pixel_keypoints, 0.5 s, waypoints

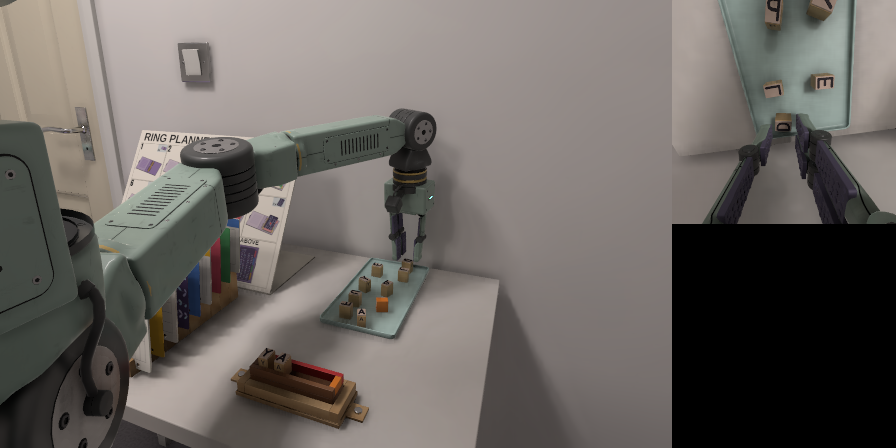R 147 53 869, 5 91 41, -84 -18 51, 27. Base. Camera 387, 0 -94 -33

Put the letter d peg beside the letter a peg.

R572461503582547503560540503
